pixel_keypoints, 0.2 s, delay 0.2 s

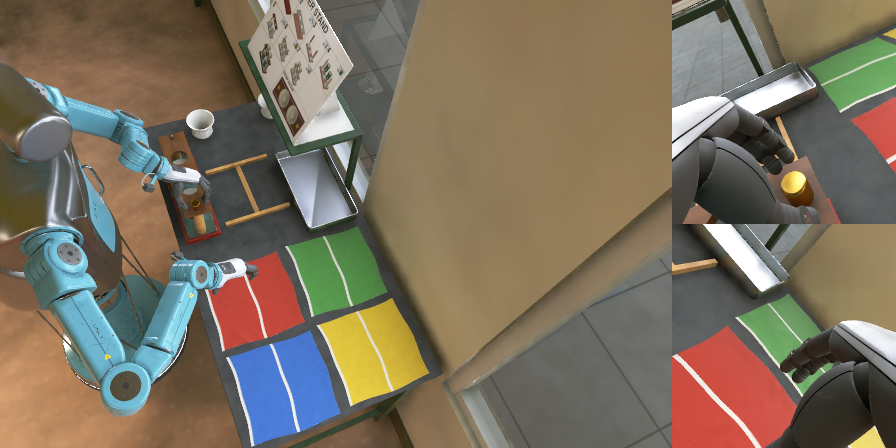R -279 157 1415, -11 50 86, 83 -43 35, 87, tips 15 -4 124, 21 97 126, 4 97 125. L -408 -63 1511, 7 74 67, -88 36 -31, 44, tips 15 -17 125, 21 -77 125, 4 -77 125. Base. Camera 1500, 10 -50 -86

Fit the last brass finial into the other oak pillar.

R394556500378600499415570501t500500500i500501500m500500500 L347386490350444490368432490t500500500i500500500m500500500 B500500500
